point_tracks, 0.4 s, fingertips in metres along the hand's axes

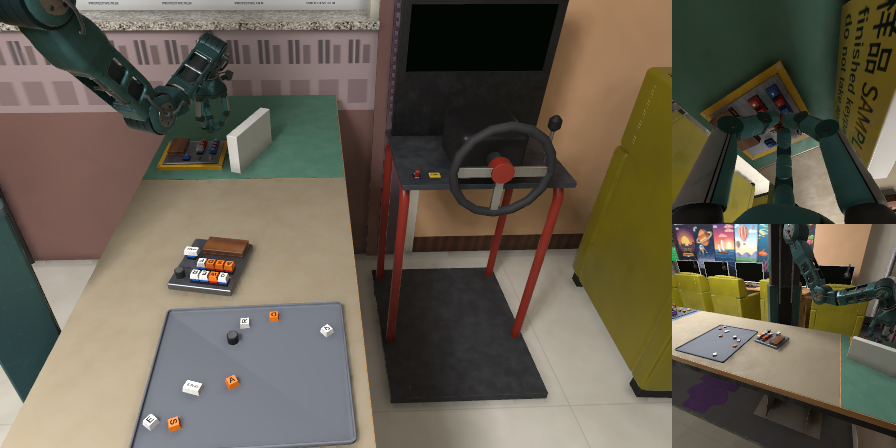R -347 -278 1426, -1 82 57, 53 49 -69, 8, tips 0 -15 152, 6 3 151, -14 8 152. Base. Camera 1495, 1 -81 -58
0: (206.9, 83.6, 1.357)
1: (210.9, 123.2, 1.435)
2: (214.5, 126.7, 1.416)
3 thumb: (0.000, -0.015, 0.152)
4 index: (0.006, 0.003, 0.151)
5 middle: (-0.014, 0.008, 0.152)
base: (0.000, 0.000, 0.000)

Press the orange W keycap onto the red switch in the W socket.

0: (209.4, 92.3, 1.376)
1: (214.0, 131.1, 1.453)
2: (216.5, 133.7, 1.439)
3 thumb: (0.000, -0.012, 0.150)
4 index: (0.004, 0.003, 0.150)
5 middle: (-0.009, 0.007, 0.150)
